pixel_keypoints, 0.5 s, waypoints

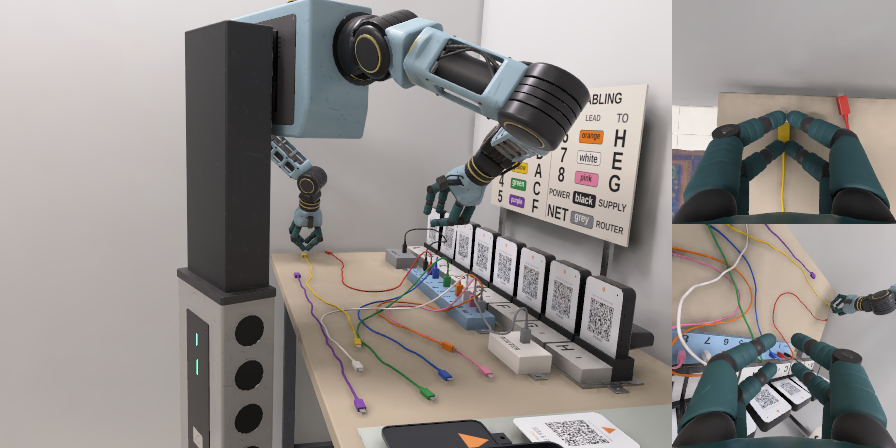R 219 -19 1213, -44 58 69, -38 -81 45, 14, tips 19 -16 131, 19 15 131, -19 16 131, -19 -16 131. L -95 60 1702, -13 82 56, 97 0 23, 0, tips 18 11 128, 19 -6 127, -19 -6 127, -19 7 127. Base. Camera 407, 3 -98 -18

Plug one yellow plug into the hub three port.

R634432500605497499596474501t500500500i500500500r500500500 L472486502473535503463535501t500505503i500490504m500491504r500508504 B500500500
